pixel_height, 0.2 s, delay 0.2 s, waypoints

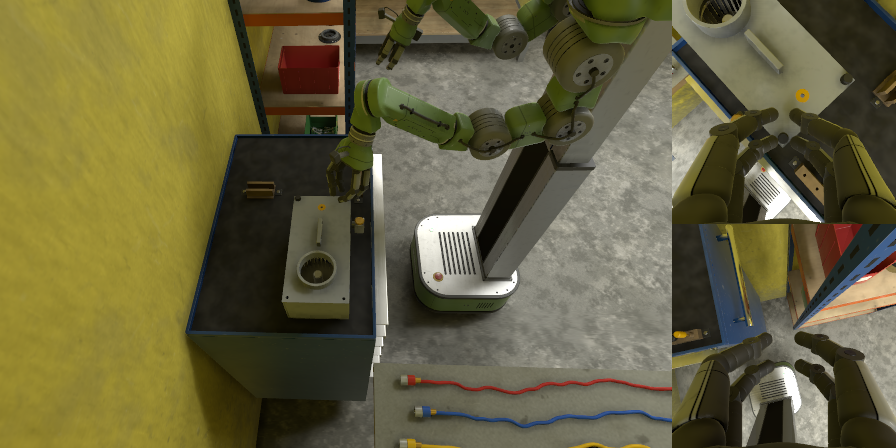R 132 744 1114, -39 91 10, 23 -1 97, 24, tips 18 -20 147, 18 20 147, -18 20 146, -18 -20 147. L -10 782 614, -30 90 -31, -69 2 72, 11, tips 18 13 147, 18 -14 147, -18 -14 147, -18 16 146. Base. Camera 926, -3 83 55, 100 3 0

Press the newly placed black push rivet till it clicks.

R385058182500500500499i500500500m500500500r500500500 L341193138502500500489t500492500i500508500m500509500r500494500 B500499500
